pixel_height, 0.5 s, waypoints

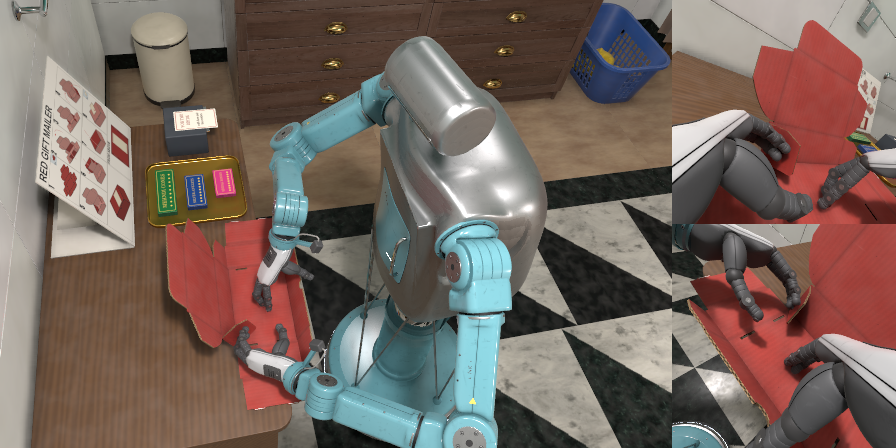R -10 1194 737, 41 91 -2, -79 34 -51, 96, tips 15 -12 123, 21 106 124, 4 105 125. L -60 1178 623, -13 37 92, 98 -8 17, 56, tips 15 -11 124, 22 -82 126, 4 -82 125. Base. Camera 1234, 7 78 62, 100 -8 0

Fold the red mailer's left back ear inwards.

R288292031502499496500t500500500i500500500m499521495 L254320053500482501501t499499500i501500500 B500500500
